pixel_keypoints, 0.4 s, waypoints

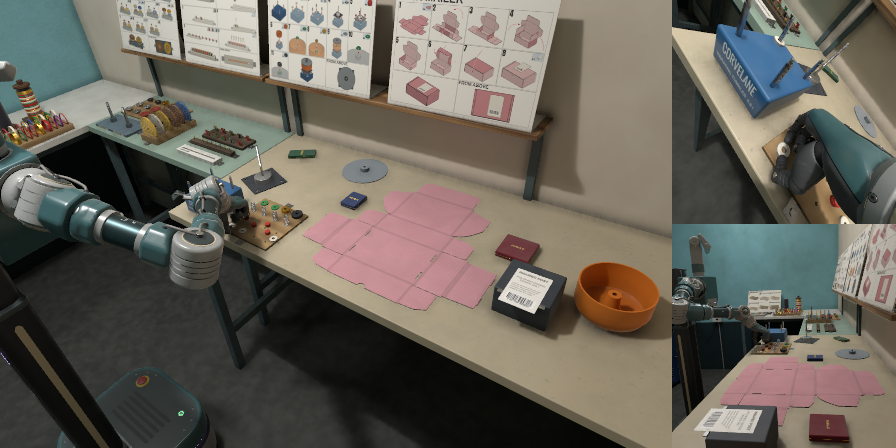R -304 11 1424, 10 79 60, 18 -61 77, 9, tips 17 29 106, 18 63 107, 6 43 73, -10 40 65, -21 39 59. Base. Camera 834, -9 -80 -60

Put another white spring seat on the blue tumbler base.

R387449495396502498398496493t501508497i502491497m500500496r500500496l501500496 B500500500
